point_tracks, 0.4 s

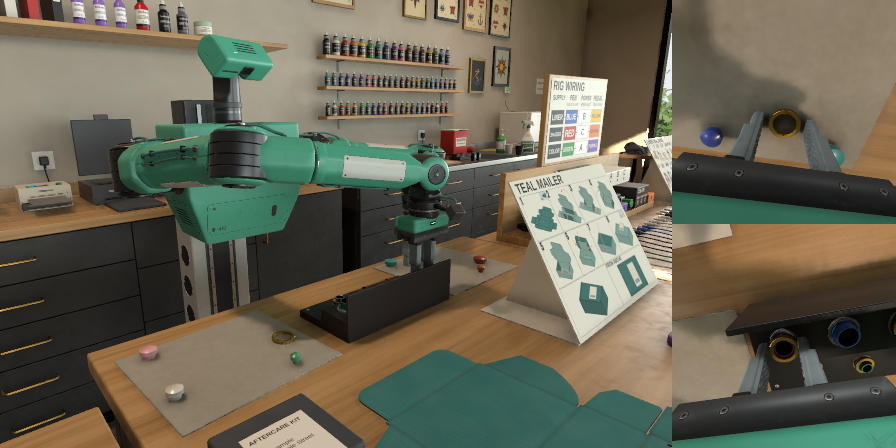R 183 97 958, 1 97 24, -77 17 -62, 31. L 207 93 1186, 2 97 23, -77 16 -62, 46. Base. Camera 1250, -2 -97 -24
0: (422.9, 213.7, 0.929)
1: (428.5, 265.8, 0.974)
2: (413.1, 271.3, 0.942)
10: (414.8, 213.7, 1.158)
11: (405.2, 260.8, 1.165)
12: (421.7, 255.6, 1.206)
base: (0.000, 0.000, 0.000)

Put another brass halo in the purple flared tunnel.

0: (422.8, 218.3, 0.931)
1: (427.3, 270.5, 0.974)
2: (414.3, 275.3, 0.947)
